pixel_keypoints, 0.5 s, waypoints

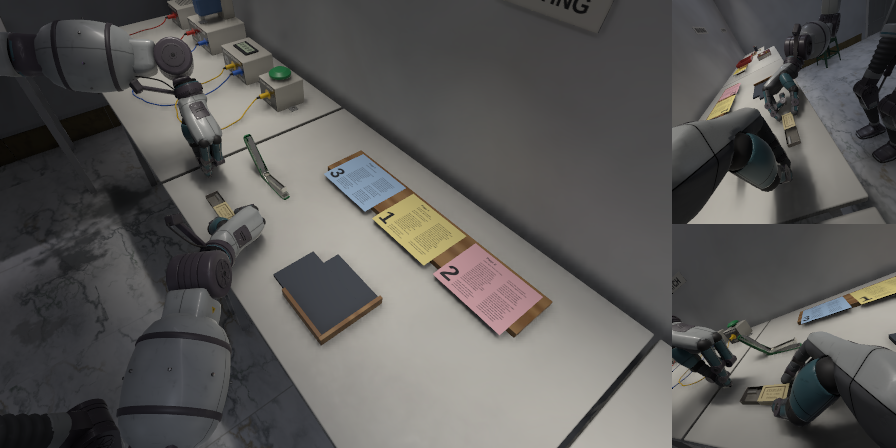R -241 -14 889, -47 -16 87, 83 -41 37, 15, tips 22 34 153, 23 83 154, 9 55 81. L -319 -139 970, -8 73 68, -69 -53 49, 0, tips 21 -47 154, 25 -66 155, 8 -55 85. Base. Camera 1453, 0 -66 -75

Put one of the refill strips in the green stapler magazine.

R407502500389492503397486497t500505499i500496499m500500501 L365357511370418510374424510t500494498i501506498m500500500 B501500500
